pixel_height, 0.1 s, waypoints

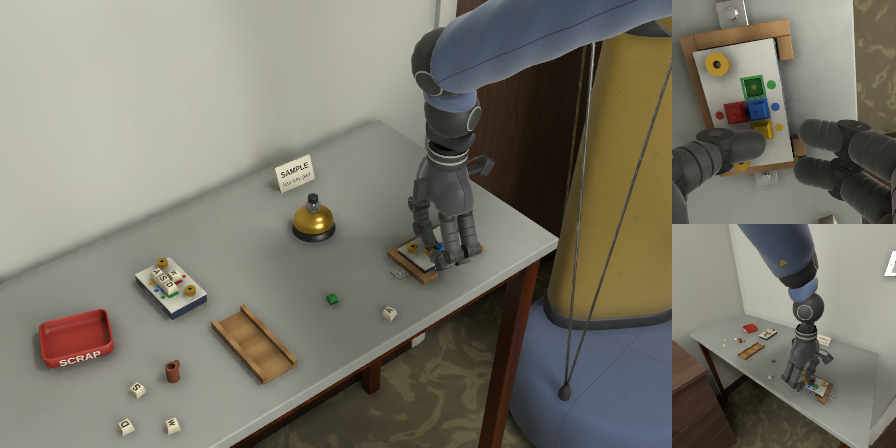R 160 878 991, 0 100 1, 43 1 -90, 22, tips 0 -26 167, 15 19 161, -15 19 160. Camera 919, 0 64 77, 100 0 0

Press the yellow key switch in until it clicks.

R427250044499500500499t500502495i500500500m500500499
